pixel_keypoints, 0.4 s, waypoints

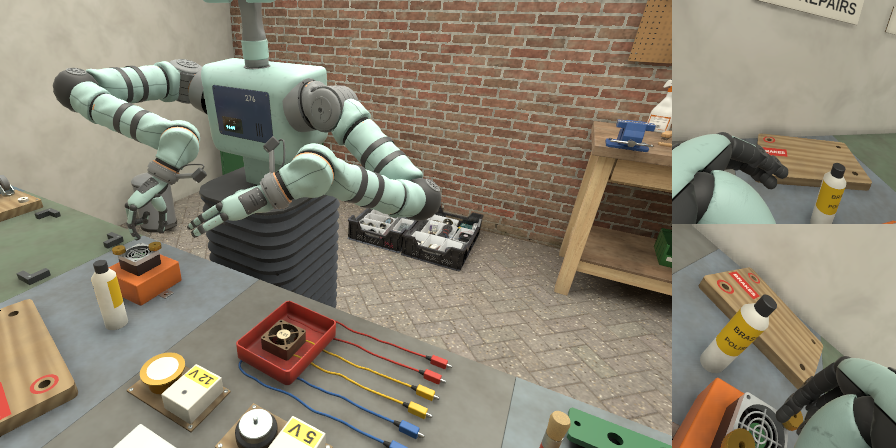R -397 17 860, -4 91 42, -72 27 -64, 22, tips 13 15 104, 13 63 105, 6 36 62. L -221 -10 725, -72 31 61, 49 -39 78, 73, tips 13 4 105, 18 -82 106, 4 -82 105. Base. Camera 544, 3 -89 -45

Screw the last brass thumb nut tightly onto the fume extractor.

R294399535302481513289486506t500500500i500500500m500500500 L415454501393477501356506501t500500500i500499500m500500500
